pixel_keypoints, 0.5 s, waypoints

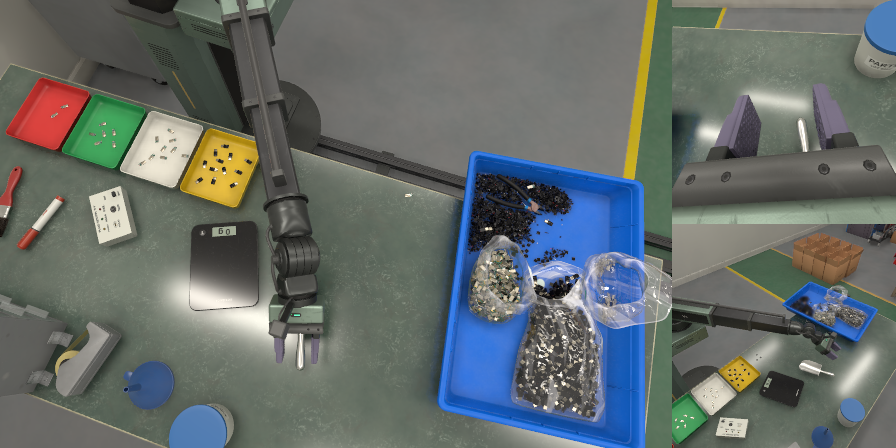R -71 237 751, -1 98 21, -100 -2 1, 52. Base. Camera 992, -1 -29 -96

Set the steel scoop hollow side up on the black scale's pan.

R467611656483690652450689651 B500500500
